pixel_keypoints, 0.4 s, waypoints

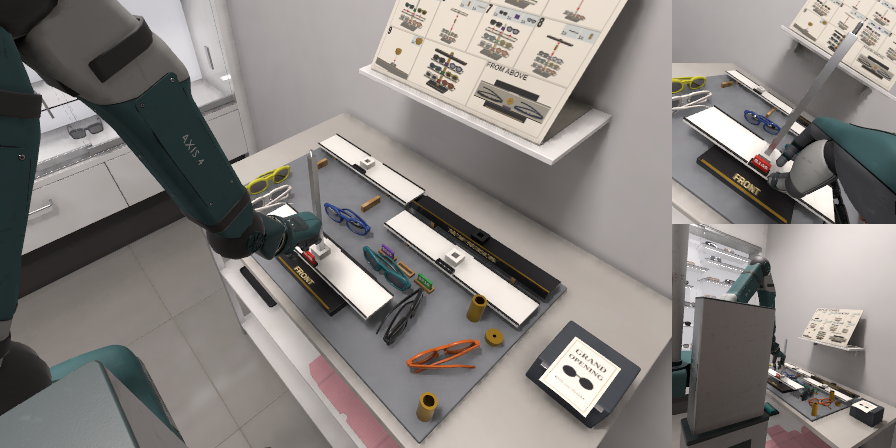R -68 51 749, -5 54 84, 75 -53 38, 3, tips 15 33 124, 16 61 126, 7 42 72. Base. Camera 712, -3 -70 -71

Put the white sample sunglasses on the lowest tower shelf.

R461486501458544499469532502t500499500i500500500m500500501 B503500500
